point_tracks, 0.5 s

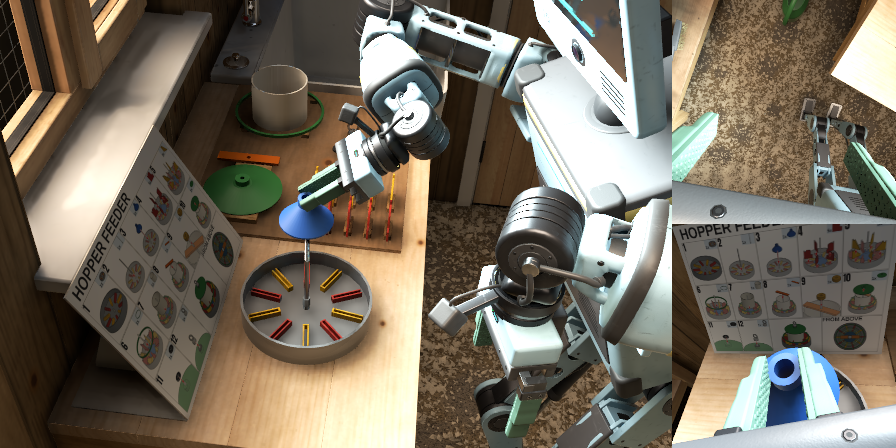R -44 -44 1262, -83 47 29, -12 -66 74, 25. L 176 167 850, -4 74 67, -15 -67 73, 110. Base. Camera 1082, 4 -74 -67
0: (370.8, 158.0, 1.227)
1: (308.5, 204.5, 1.245)
2: (305.9, 186.5, 1.279)
10: (520.7, 302.7, 0.769)
11: (481.7, 331.8, 0.897)
12: (518.0, 430.0, 0.802)
base: (0.000, 0.000, 0.000)

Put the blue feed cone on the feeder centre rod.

0: (371.9, 166.7, 1.227)
1: (309.1, 208.4, 1.254)
2: (307.7, 200.3, 1.269)
10: (520.6, 301.9, 0.770)
11: (481.8, 331.1, 0.898)
12: (518.0, 429.1, 0.803)
